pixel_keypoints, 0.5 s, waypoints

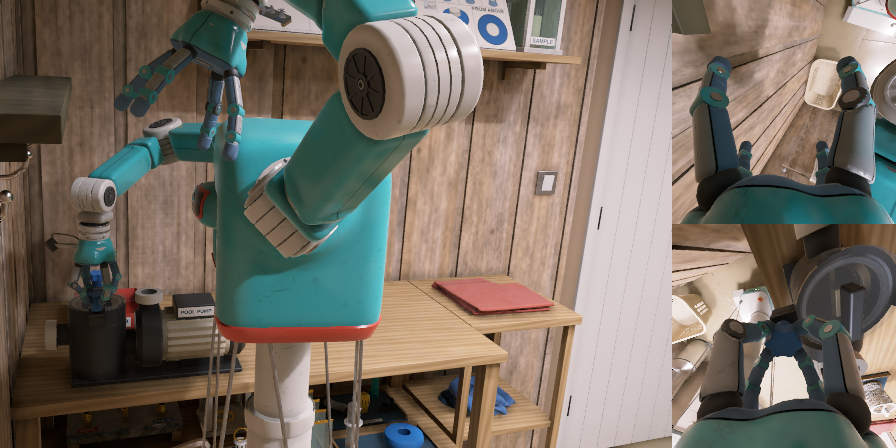R -496 149 1364, -5 97 23, 69 -13 71, 30, tips 0 -22 122, 21 0 122, 0 21 122, -22 0 122. L -176 -108 722, -42 91 0, 24 11 96, 126, tips 0 73 123, 73 0 123, 0 -73 123, -73 0 123. Base. Camera 709, 6 -97 -23

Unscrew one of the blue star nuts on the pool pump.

R260521500244607506280604495t500488501i511500500m500513500r489500500 L386205500
